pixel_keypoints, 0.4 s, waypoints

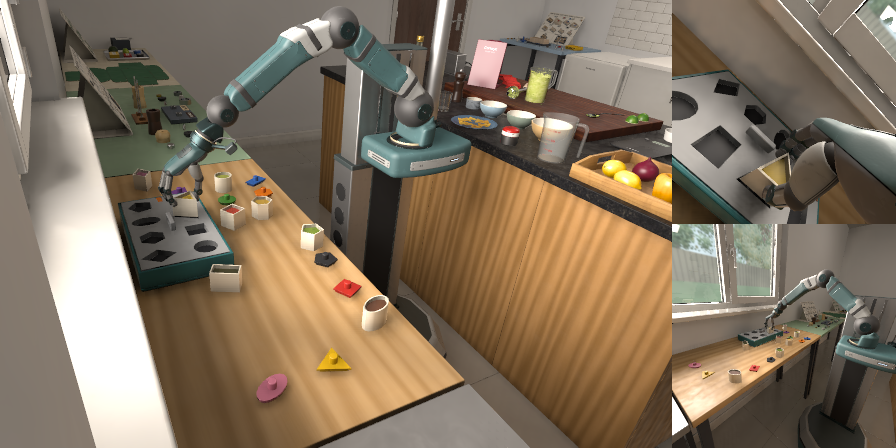R -379 -64 1206, -7 87 49, -88 18 -44, 38, tips 15 18 124, 24 72 125, 6 69 126. Base. Camera 643, 5 -87 -48

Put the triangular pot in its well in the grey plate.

R345402506358466503340470509t499516497i498491498m501492498 B500500500
